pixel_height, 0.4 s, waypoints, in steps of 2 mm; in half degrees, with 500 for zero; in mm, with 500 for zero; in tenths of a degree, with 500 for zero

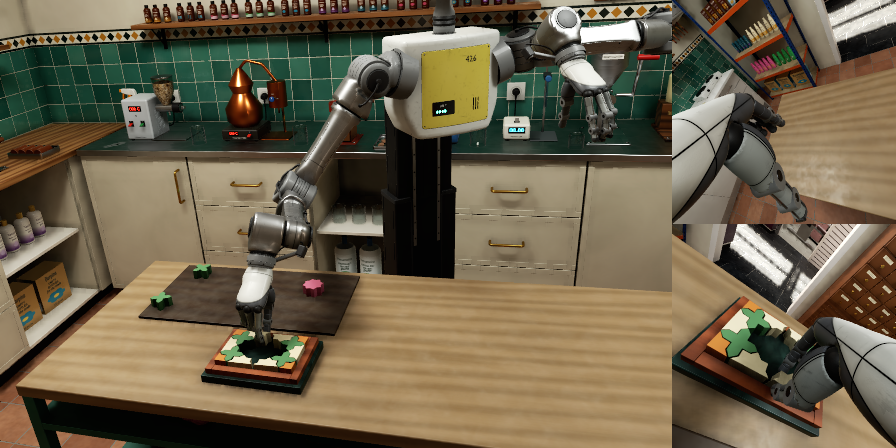R -214 744 1109, 1 100 0, -31 0 -95, 6, tips 16 36 134, 17 69 136, 7 49 68, -11 47 60. L 513 369 1278, 0 100 0, -34 0 94, 104, tips 9 10 133, 25 -112 135, 6 -113 135, -11 -113 131. Base. Camera 1631, -3 40 92, 100 7 0

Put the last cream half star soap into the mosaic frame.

R263333443500498500508t499491500i500505499m500499503r500499503 L578128631500500500500 B500500500
